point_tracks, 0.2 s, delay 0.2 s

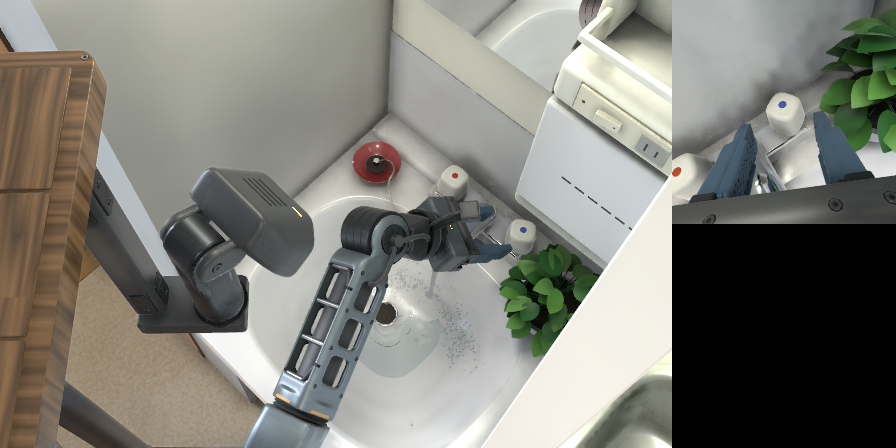R 228 13 1177, 79 -1 61, 32 86 -40, 54. Camera 1930, -3 -44 -90
0: (431.3, 233.3, 1.104)
1: (480.5, 210.5, 1.192)
2: (500.6, 253.7, 1.162)

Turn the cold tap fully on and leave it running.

0: (391.7, 236.1, 1.076)
1: (445.0, 199.4, 1.165)
2: (473.5, 268.9, 1.119)
